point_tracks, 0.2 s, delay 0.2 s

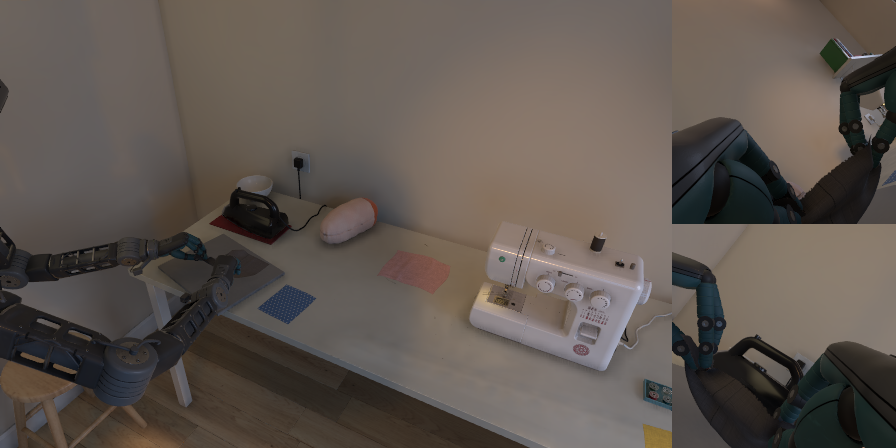R -330 149 1466, 6 26 96, 7 -96 26, 0, tips 16 44 124, 22 51 126, 4 47 126, -12 47 122. L -428 104 1524, 77 44 47, -61 73 32, 0, tips 16 -42 124, 22 -52 126, 5 -46 125, -12 -47 122. Base. Camera 1735, 0 -84 -54
0: (216.9, 264.2, 1.351)
1: (228.0, 274.3, 1.464)
2: (228.8, 267.9, 1.469)
3: (0.016, 0.044, 0.124)
4: (0.022, 0.051, 0.126)
5: (0.004, 0.047, 0.126)
6: (-0.012, 0.047, 0.122)
10: (167.1, 239.6, 1.468)
11: (200.3, 257.6, 1.527)
12: (203.5, 253.2, 1.521)
13: (0.016, -0.042, 0.124)
14: (0.022, -0.052, 0.126)
15: (0.005, -0.046, 0.125)
16: (-0.012, -0.047, 0.122)
base: (0.000, 0.000, 0.000)

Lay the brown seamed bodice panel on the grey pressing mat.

0: (207.1, 281.4, 1.342)
1: (219.0, 290.2, 1.455)
2: (219.8, 283.7, 1.460)
3: (0.021, 0.082, 0.100)
4: (0.018, 0.025, 0.112)
5: (0.006, 0.034, 0.118)
10: (158.0, 255.0, 1.460)
11: (191.7, 272.5, 1.519)
12: (194.9, 268.1, 1.513)
13: (0.021, -0.082, 0.100)
14: (0.018, -0.025, 0.112)
15: (0.005, -0.034, 0.118)
